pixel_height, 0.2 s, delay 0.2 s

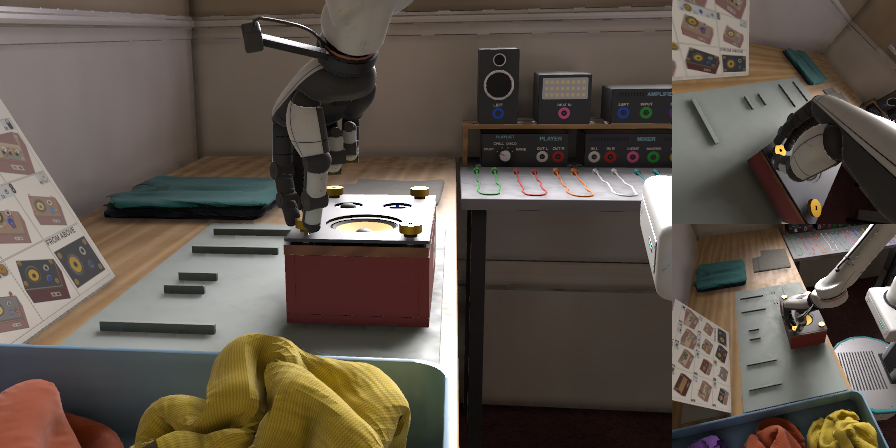R -39 205 943, -1 100 0, -35 0 94, 16, tips 22 47 176, 34 84 178, 8 84 178, -14 61 79, -31 60 72. Base. Camera 347, 0 23 97, 100 2 0

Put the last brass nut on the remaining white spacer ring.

R305211141500600498485t501512497i498492497m500495498r500500500l501499500 B500500500
